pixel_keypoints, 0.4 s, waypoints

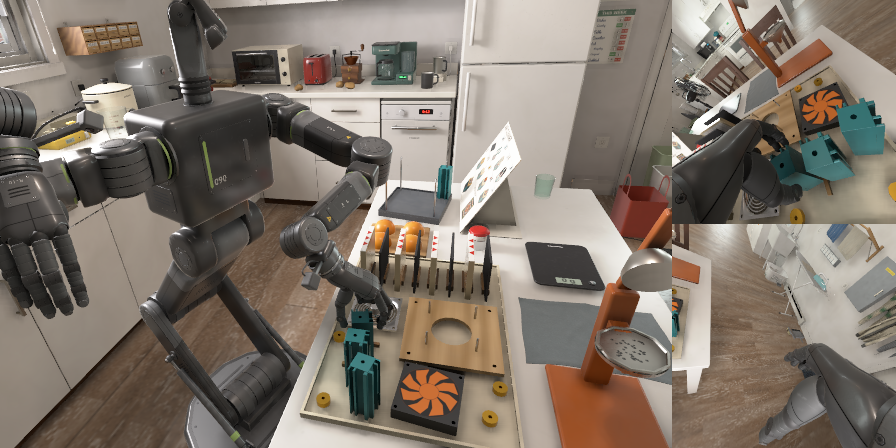R -341 68 532, 5 88 47, 57 36 -74, 96, tips 15 -12 123, 21 106 124, 4 106 125, -13 107 122, -28 104 102. L 54 201 854, 6 88 48, -100 4 4, 58, tips 15 -10 125, 24 -83 125, 6 -83 125, -10 -40 66, -22 -39 59. Base. Camera 1452, -6 -88 -47

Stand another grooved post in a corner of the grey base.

R198450500 L523577505507648504542646505t500498500i500502500m500502500r500500500l500500500 B500500500
